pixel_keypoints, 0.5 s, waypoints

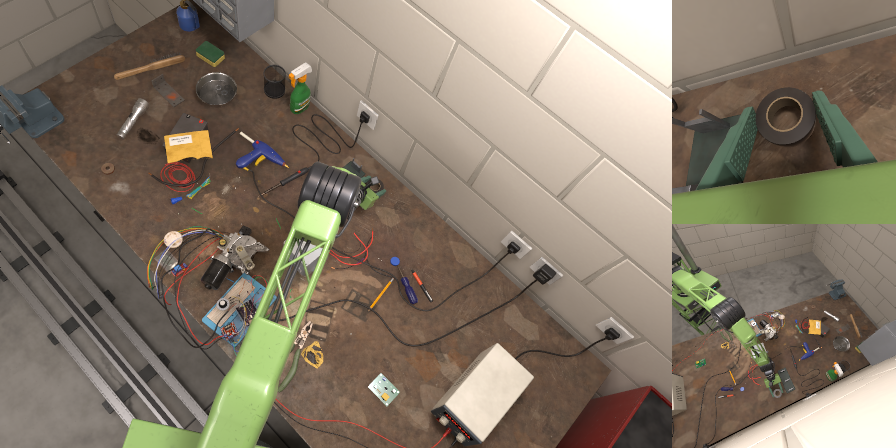R 140 -135 1896, 52 -28 81, 71 67 -22, 62. Base. Camera 1675, 10 -42 -90

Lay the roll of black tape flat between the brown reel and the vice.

R511433446520410449537430450 B500500500
